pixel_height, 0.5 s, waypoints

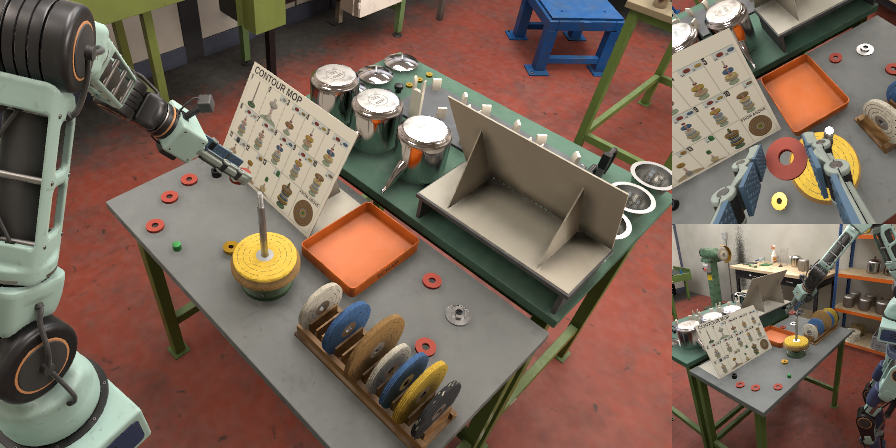R -175 731 869, 58 77 27, 43 0 -90, 44. Base. Camera 1046, 3 71 70, 100 -4 0

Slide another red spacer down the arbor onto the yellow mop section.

R254175329500504500490 B500500500
